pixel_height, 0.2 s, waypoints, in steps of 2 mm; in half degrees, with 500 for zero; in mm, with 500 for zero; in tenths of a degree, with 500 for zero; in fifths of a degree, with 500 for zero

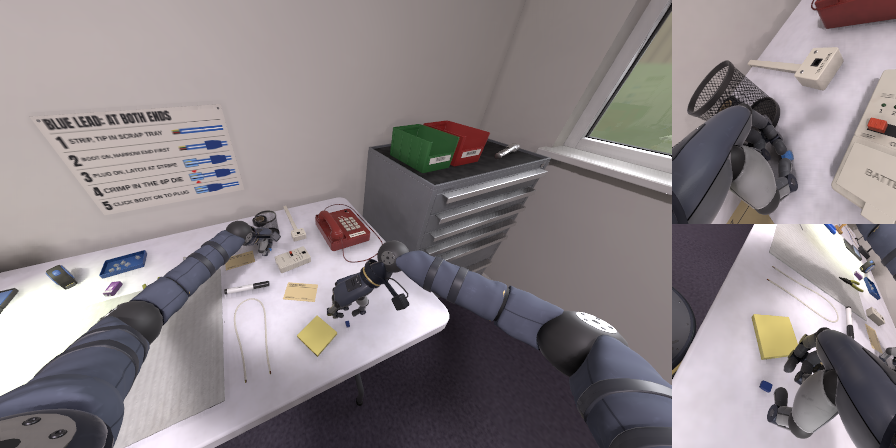R 31 564 333, 0 100 -1, -99 0 -16, 10, tips 18 29 106, 18 65 107, 6 44 74, -10 40 66, -22 39 60. L -259 604 628, 1 100 9, -9 9 -99, 0, tips 18 -35 106, 19 -55 108, 7 -45 65, -10 -42 58, -22 -41 52. Base. Head 14 37. Camera 1340, 0 60 80, 100 0 0

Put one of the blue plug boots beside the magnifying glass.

R346315388500500500501t499500499i500500500m500500500r500500501l500500500 L267247376500500500501t500497498i500504498m500500500r500500500l500500500 B500500500 E500500
